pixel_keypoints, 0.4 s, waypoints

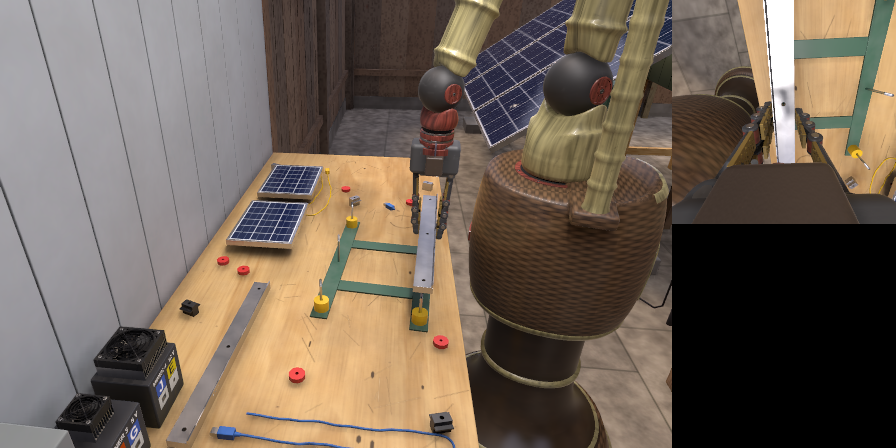R 192 1 1001, 1 88 47, -98 -9 18, 33. Base. Camera 584, -1 -88 -47

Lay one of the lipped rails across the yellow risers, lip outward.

R596425504600506505581504503 B500500500
